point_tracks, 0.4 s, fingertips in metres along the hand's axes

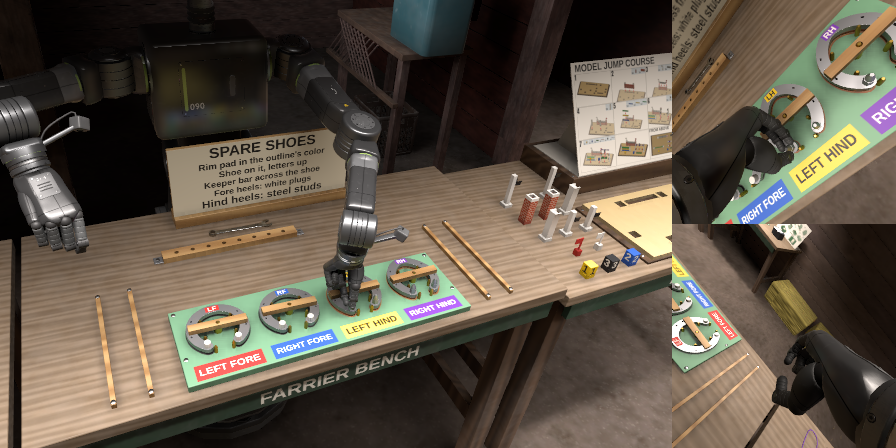R -445 38 947, -7 80 59, 70 46 -55, 10, tips 17 29 106, 17 65 108, 7 43 74, -10 40 66, -22 39 59. L 34 171 1246, 3 97 26, 28 24 -93, 5, tips 14 -36 125, 24 -57 125, 6 -54 125, -10 -43 55, -22 -42 51. Base. Camera 920, 7 -81 -59
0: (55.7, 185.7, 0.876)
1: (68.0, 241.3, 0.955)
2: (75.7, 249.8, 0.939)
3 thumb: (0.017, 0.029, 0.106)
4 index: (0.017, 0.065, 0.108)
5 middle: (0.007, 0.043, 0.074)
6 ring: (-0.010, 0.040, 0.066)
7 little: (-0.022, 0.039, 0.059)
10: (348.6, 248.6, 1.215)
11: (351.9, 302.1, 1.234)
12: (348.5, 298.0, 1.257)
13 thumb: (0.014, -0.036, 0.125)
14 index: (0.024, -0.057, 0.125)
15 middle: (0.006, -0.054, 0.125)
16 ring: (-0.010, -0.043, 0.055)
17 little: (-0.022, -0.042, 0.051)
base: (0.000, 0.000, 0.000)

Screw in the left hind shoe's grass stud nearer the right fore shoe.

0: (56.0, 185.5, 0.876)
1: (68.2, 241.2, 0.955)
2: (75.8, 249.7, 0.939)
6 ring: (-0.010, 0.041, 0.066)
7 little: (-0.021, 0.039, 0.059)
10: (345.1, 247.8, 1.209)
11: (354.3, 300.7, 1.230)
12: (347.7, 296.5, 1.255)
13 thumb: (0.014, -0.034, 0.125)
14 index: (0.024, -0.061, 0.126)
15 middle: (0.006, -0.057, 0.125)
16 ring: (-0.010, -0.043, 0.056)
17 little: (-0.021, -0.041, 0.052)
